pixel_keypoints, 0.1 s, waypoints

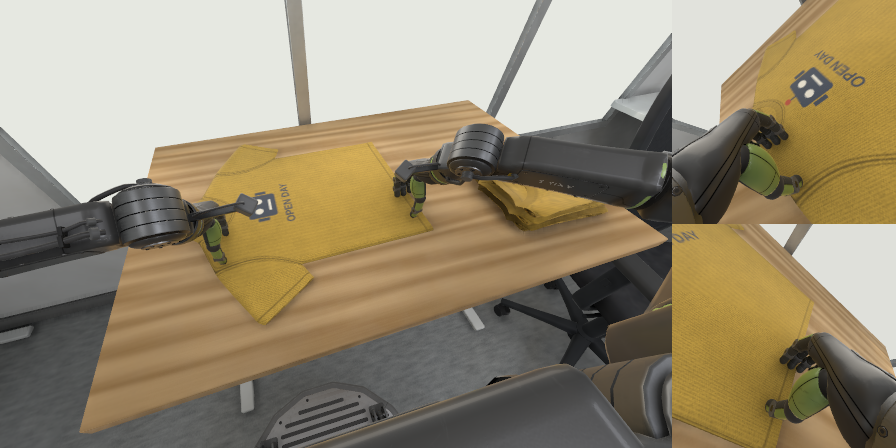R 163 -51 596, 0 66 75, -29 -72 63, 54, tips 15 12 125, 21 82 125, 4 82 125, -12 83 122, -27 84 109. L -229 41 518, 0 66 75, 28 72 -63, 55, tips 15 -12 125, 21 -82 125, 4 -82 125, -12 -82 122, -27 -84 109. Base. Head -15 49. Camera 438, 0 -65 -76

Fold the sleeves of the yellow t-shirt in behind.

R581401503578485499561450506t500500500i500500500m500500500r500500500l500500500 L363465504386554500386507507t500500500i500500500m500500500r500500500l500500500
